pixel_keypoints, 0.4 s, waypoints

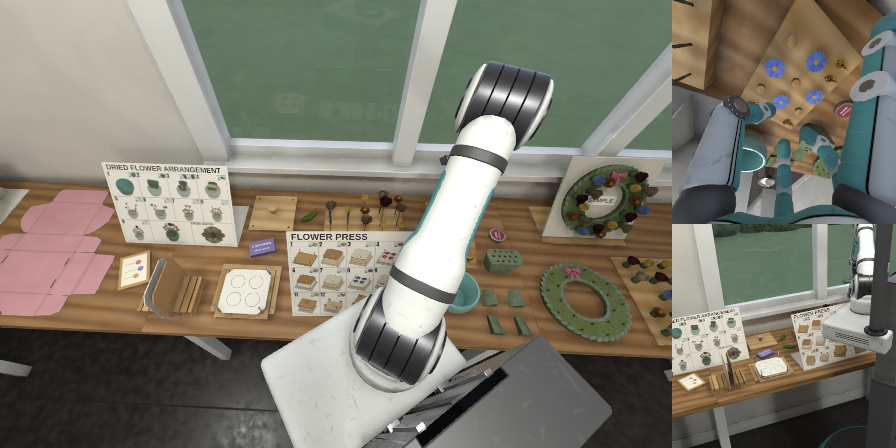R 394 -62 973, 9 64 77, 86 34 -38, 42, tips 0 -29 147, 113 -37 129, 17 23 146, -17 23 147, -109 -35 133. Base. Camera 943, 0 -57 -82

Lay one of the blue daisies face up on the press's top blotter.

R643461565625487563637502562t500501500i499500501m500499500r500499500l496499496 B500500500
